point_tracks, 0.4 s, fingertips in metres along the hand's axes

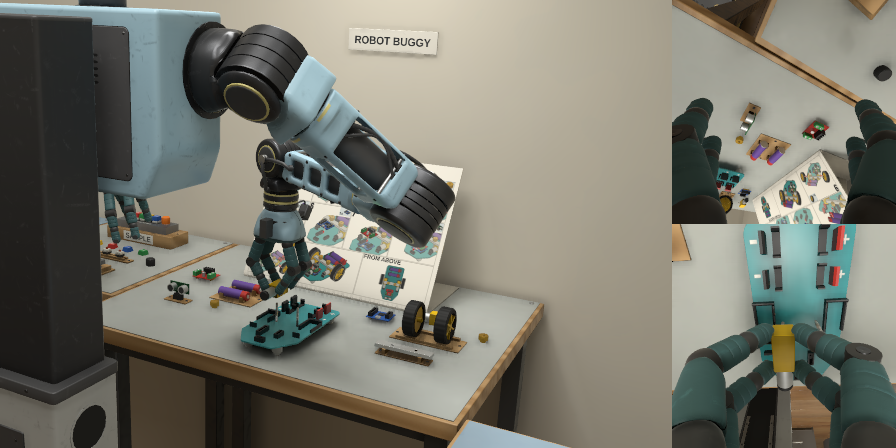R -100 102 1325, -5 97 25, 87 16 -46, 13, tips 19 -15 130, 19 14 130, -19 14 130, -19 -14 130. L -402 3 1506, 21 94 26, -5 -26 97, 112, tips 19 66 131, 19 -66 131, -19 -66 131, -19 66 131. Base. Camera 534, 4 -97 -25
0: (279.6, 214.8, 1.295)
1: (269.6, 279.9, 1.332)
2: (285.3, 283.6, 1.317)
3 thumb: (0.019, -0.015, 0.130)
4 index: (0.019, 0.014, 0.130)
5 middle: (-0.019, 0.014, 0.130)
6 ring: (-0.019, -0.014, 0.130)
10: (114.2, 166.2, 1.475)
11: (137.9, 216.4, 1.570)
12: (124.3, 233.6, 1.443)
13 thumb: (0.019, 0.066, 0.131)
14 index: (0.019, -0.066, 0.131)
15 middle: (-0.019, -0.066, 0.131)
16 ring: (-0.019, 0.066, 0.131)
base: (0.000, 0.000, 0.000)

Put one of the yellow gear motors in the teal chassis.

0: (268.2, 227.2, 1.316)
1: (261.5, 291.5, 1.351)
2: (271.1, 293.8, 1.343)
3 thumb: (0.019, 0.001, 0.123)
4 index: (0.019, -0.012, 0.117)
5 middle: (-0.019, -0.012, 0.116)
6 ring: (-0.019, 0.012, 0.116)
10: (114.1, 166.2, 1.475)
11: (137.7, 216.5, 1.570)
12: (124.1, 233.7, 1.442)
